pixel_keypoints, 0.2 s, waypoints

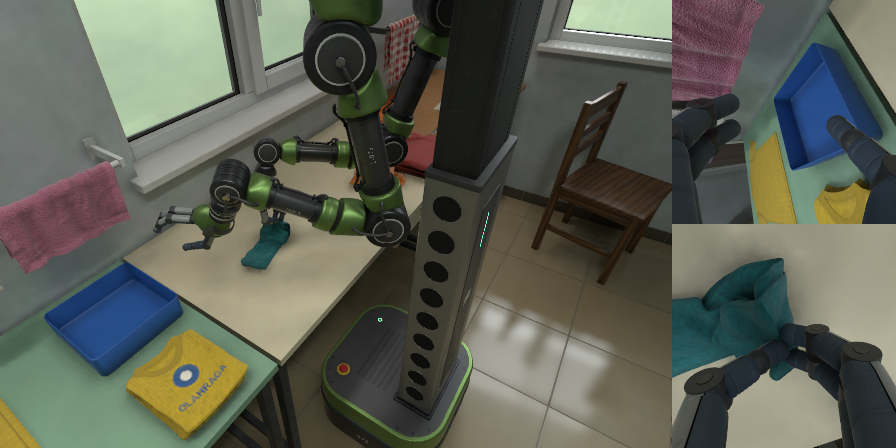R -185 -17 1253, 16 59 79, 44 -76 47, 0, tips 0 -4 141, 12 6 144, -12 7 145. L -380 28 953, -88 32 35, 47 60 65, 70, tips 0 44 146, 12 -44 147, -12 -43 147. Base. Camera 979, -3 -78 -62

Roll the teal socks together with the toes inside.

R422463486435498493439490491t500517491i500486493m500484492 L379492500352531498326500502t500500500i500500500m500500500 B500500500
